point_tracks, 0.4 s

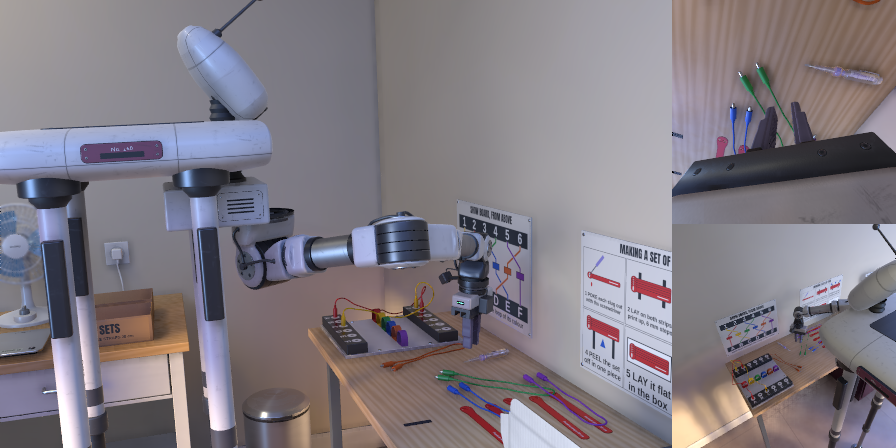R 311 270 1559, 1 98 21, 63 -16 76, 21. Base. Camera 608, -5 -99 -16
0: (471.8, 290.0, 1.535)
1: (465.7, 342.5, 1.544)
2: (474.1, 337.3, 1.575)
base: (0.000, 0.000, 0.000)

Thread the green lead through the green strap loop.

0: (473.9, 300.7, 1.518)
1: (472.0, 354.8, 1.519)
2: (477.8, 349.0, 1.554)
